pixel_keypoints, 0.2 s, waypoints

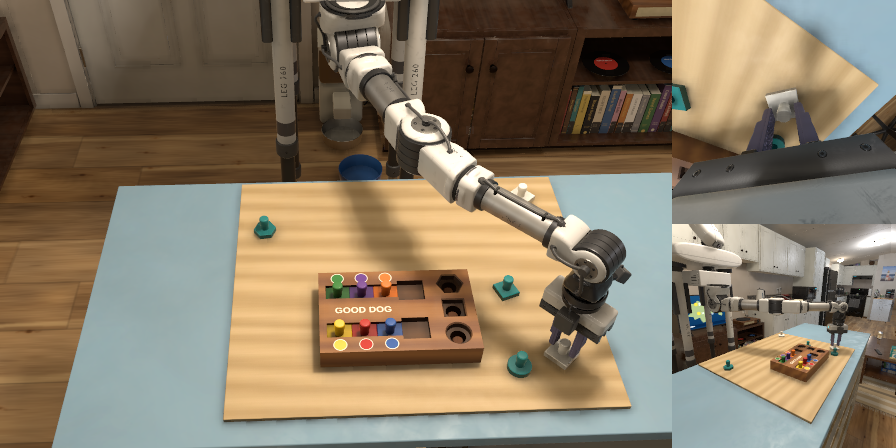R 396 206 1275, 0 70 71, 71 50 -50, 29. Base. Camera 1093, 0 -71 -71

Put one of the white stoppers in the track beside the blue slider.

R743613502714666502739690502 B500500500
